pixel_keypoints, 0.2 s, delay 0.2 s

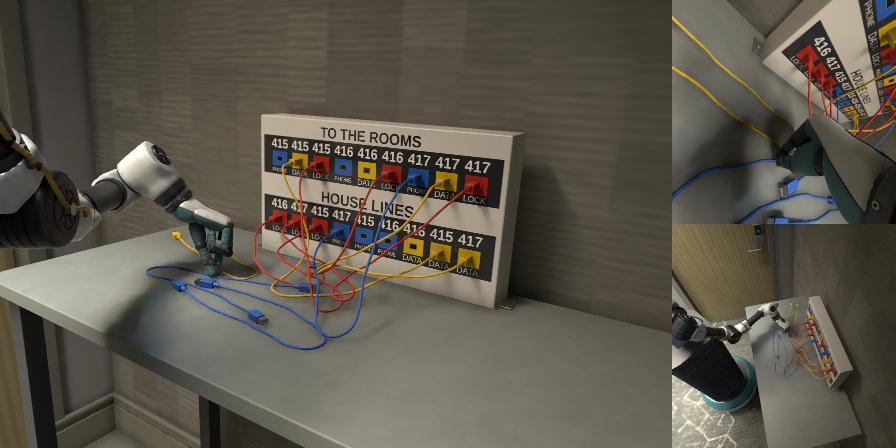R -227 85 1024, 10 99 1, 89 -9 45, 0, tips 11 42 125, 17 50 125, 7 44 65, -9 41 58, -21 41 52. Base. Camera 1219, 3 -97 -26

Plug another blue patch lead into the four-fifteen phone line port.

R369472503371568503381566503t505516495i503486494m500501499r499503498l500501499 B500500500
